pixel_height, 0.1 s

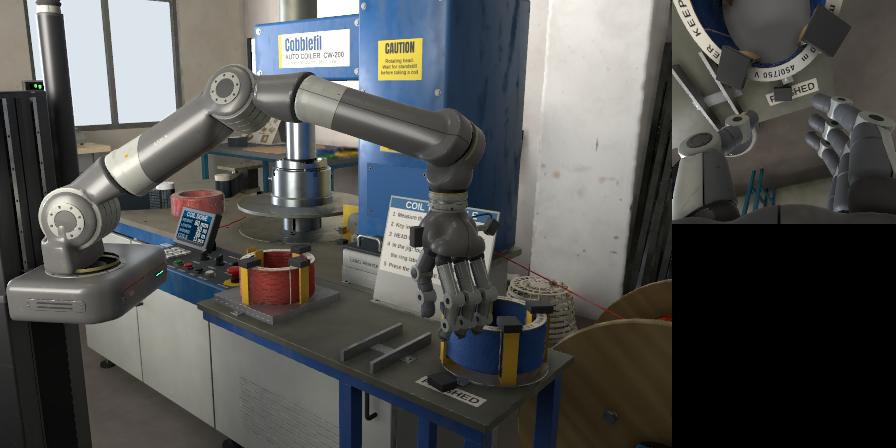R 174 369 921, 0 100 -2, 42 -2 -91, 69, tips 0 -47 176, 30 45 178, 0 45 178, -30 45 178. Base. Camera 496, 0 23 97, 100 1 0

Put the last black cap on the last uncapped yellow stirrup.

R443336086500502499501t500499500i500500500m500500500r500500500 B500500500
